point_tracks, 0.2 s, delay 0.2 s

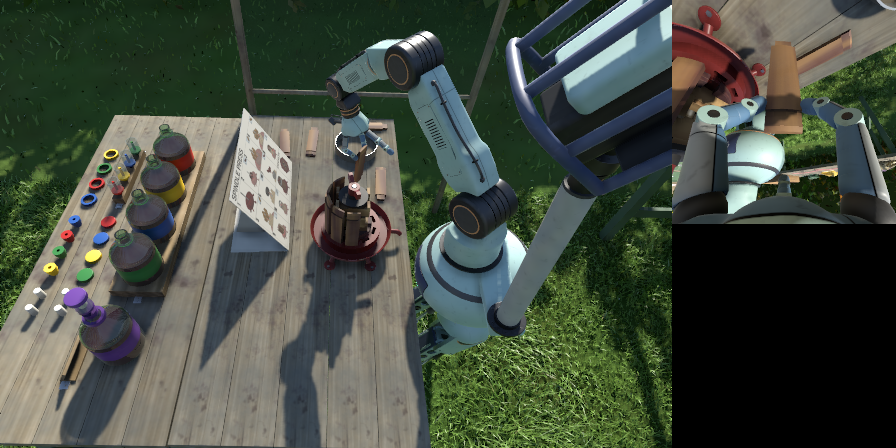R 91 -241 1397, 30 69 66, 87 -48 12, 98, tips 0 -30 147, 23 16 148, -98 57 127. Base. Camera 1165, 3 -61 -79
0: (352.7, 120.7, 1.318)
1: (347.0, 159.5, 1.389)
2: (377.3, 143.2, 1.404)
3: (0.000, -0.030, 0.147)
4: (0.023, 0.016, 0.148)
5: (-0.098, 0.057, 0.127)
base: (0.000, 0.000, 0.000)

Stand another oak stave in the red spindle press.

0: (351.4, 119.2, 1.269)
1: (340.5, 158.3, 1.332)
2: (372.2, 156.2, 1.302)
3: (0.000, -0.026, 0.146)
4: (0.019, 0.011, 0.147)
5: (-0.097, 0.057, 0.127)
